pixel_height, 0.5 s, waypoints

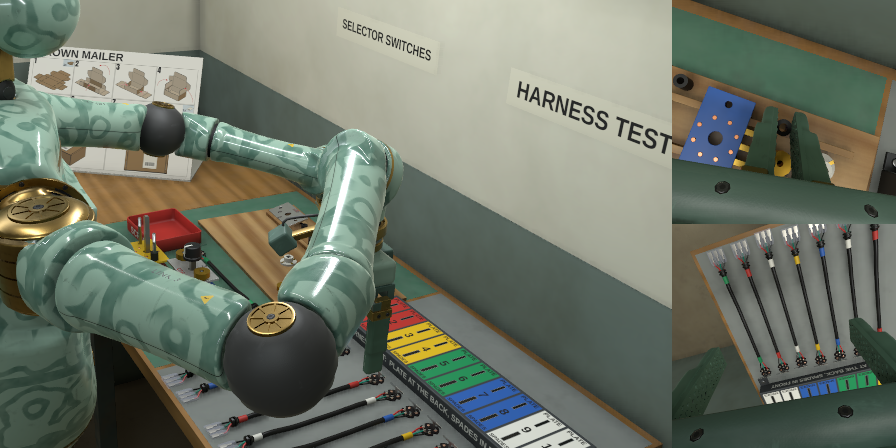R 47 530 853, 0 100 0, -48 0 87, 110. L 97 701 1450, 43 85 32, 60 0 -80, 13. Base. Camera 764, 3 41 91, 100 -6 0

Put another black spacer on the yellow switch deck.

R346334234500499500500 L317219112501422501495 B500500500
